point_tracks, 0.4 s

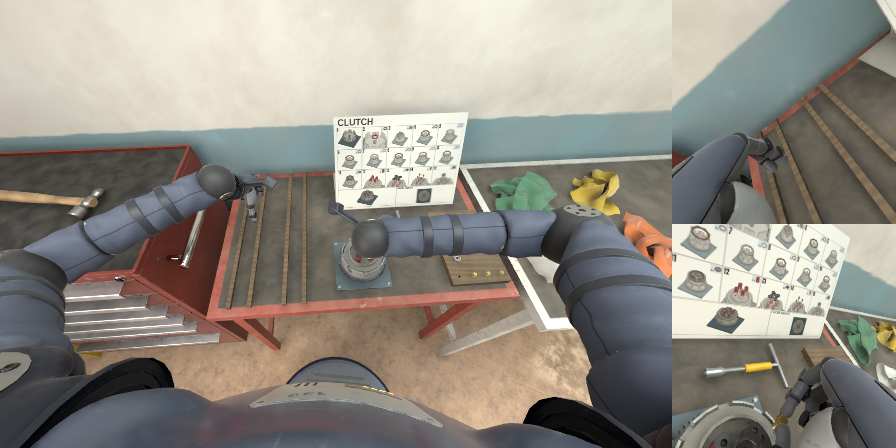R 112 46 655, -5 49 87, 65 -64 40, 1, tips 18 34 106, 19 56 108, 6 44 68, -10 41 61, -22 40 55. L -234 -57 712, 0 58 81, 6 81 -58, 84, tips 15 3 125, 24 -97 126, 6 -97 125, -10 -40 66, -22 -39 60. Base. Camera 1475, 0 -58 -82
0: (386.5, 217.3, 0.551)
1: (374.1, 242.5, 0.651)
2: (378.5, 237.4, 0.659)
3: (0.018, 0.034, 0.106)
4: (0.019, 0.056, 0.108)
5: (0.006, 0.044, 0.068)
6: (-0.010, 0.041, 0.061)
7: (-0.022, 0.040, 0.055)
10: (242.6, 173.1, 0.614)
11: (253.1, 217.9, 0.681)
12: (257.5, 190.6, 0.742)
13: (0.015, 0.003, 0.125)
14: (0.024, -0.097, 0.126)
15: (0.006, -0.097, 0.125)
16: (-0.010, -0.040, 0.066)
17: (-0.022, -0.039, 0.060)
base: (0.000, 0.000, 0.000)

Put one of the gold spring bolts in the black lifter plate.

0: (378.9, 217.9, 0.559)
1: (367.9, 242.6, 0.660)
2: (372.2, 237.7, 0.668)
3: (0.018, 0.036, 0.104)
4: (0.020, 0.052, 0.105)
7: (-0.021, 0.040, 0.056)
10: (242.8, 173.0, 0.613)
11: (253.2, 217.7, 0.681)
12: (257.7, 190.5, 0.741)
13: (0.015, 0.002, 0.125)
14: (0.024, -0.096, 0.126)
17: (-0.022, -0.039, 0.059)
